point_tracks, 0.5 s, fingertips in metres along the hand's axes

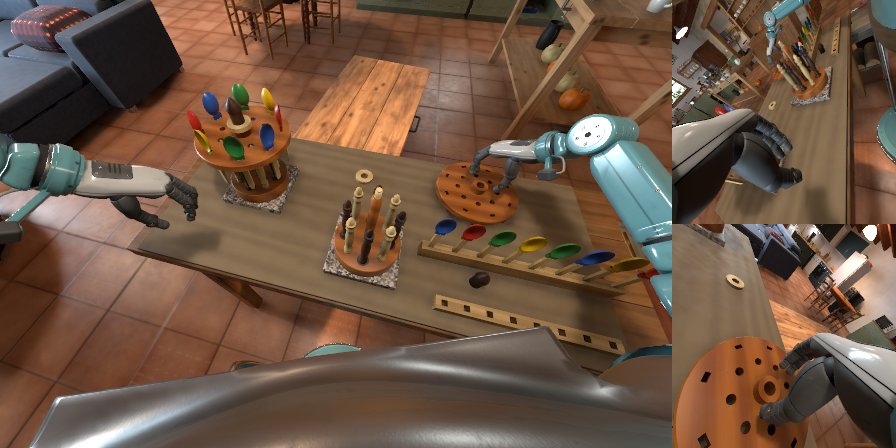R 394 -120 616, 0 53 85, -49 -74 46, 59, tips 15 10 125, 21 84 126, 4 83 125. L -289 -11 422, 0 52 85, -86 43 -26, 28, tips 15 -25 125, 22 -68 126, 4 -68 125. Base. Camera 549, 0 -52 -85
0: (514.9, 139.3, 0.514)
1: (497.4, 187.2, 0.598)
2: (473.8, 167.8, 0.634)
3 thumb: (0.015, 0.010, 0.125)
4 index: (0.021, 0.084, 0.126)
5 middle: (0.004, 0.083, 0.125)
10: (122.8, 169.1, 0.320)
11: (160.2, 222.8, 0.416)
12: (188.1, 211.5, 0.428)
13 thumb: (0.015, -0.025, 0.125)
14 index: (0.022, -0.068, 0.126)
15 middle: (0.004, -0.068, 0.125)
base: (0.000, 0.000, 0.000)

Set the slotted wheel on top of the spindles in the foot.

0: (506.0, 150.5, 0.541)
1: (488.2, 192.9, 0.629)
2: (470.2, 177.4, 0.658)
3 thumb: (0.015, 0.016, 0.125)
4 index: (0.021, 0.074, 0.126)
5 middle: (0.004, 0.074, 0.125)
10: (122.8, 169.0, 0.320)
11: (160.2, 222.8, 0.416)
12: (188.1, 211.5, 0.428)
13 thumb: (0.015, -0.024, 0.125)
14 index: (0.021, -0.068, 0.126)
